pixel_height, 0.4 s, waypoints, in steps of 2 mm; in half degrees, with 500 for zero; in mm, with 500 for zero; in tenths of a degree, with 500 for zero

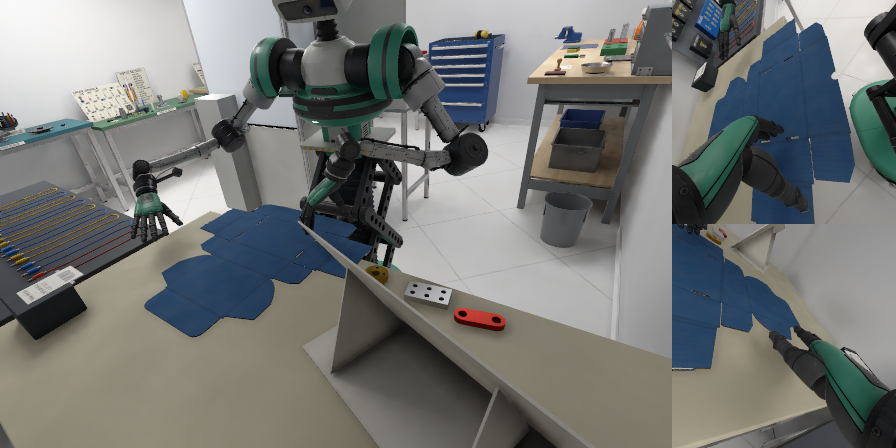R -577 510 883, 11 97 -23, 38 -25 -89, 49, tips 69 88 87, 34 146 93, 5 157 97, -23 148 93, -49 124 81. L -70 478 812, 17 98 -12, 98 -18 -10, 96, tips 15 12 123, 21 -104 125, 4 -106 125, -12 -107 122, -28 -104 102. Base. Camera 1333, -6 51 86, 99 11 0

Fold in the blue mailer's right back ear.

R165235411500501500499t500500500i499500500m500500500r500499500l501499501 L328212429510541500500t500500500i500498499m500500500 B500500500
